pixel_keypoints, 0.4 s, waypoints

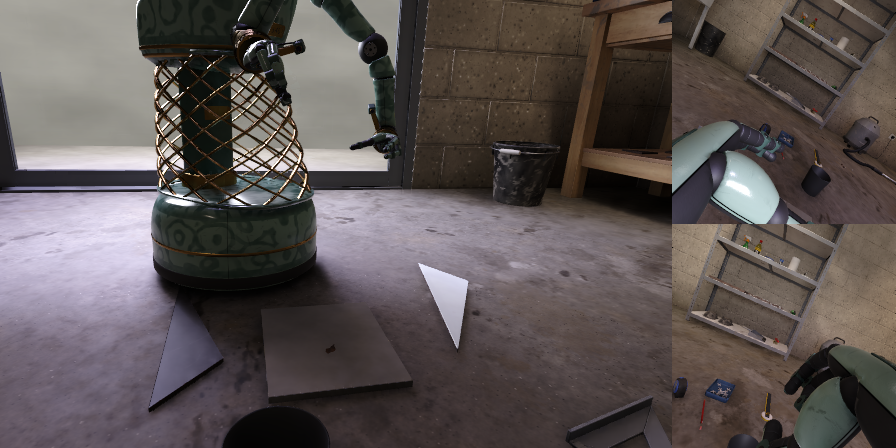R -70 -182 587, 41 90 -15, -1 -16 -99, 17, tips 14 18 90, 14 60 91, 5 36 62. L 76 -166 918, -71 36 -61, -70 -22 68, 81, tips 13 10 103, 18 -89 104, 3 -89 105. Camera 419, 4 -96 -29

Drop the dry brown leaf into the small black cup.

R440220495471336501480311501t501500500i500500500m500500500 L565369500517384500551391500
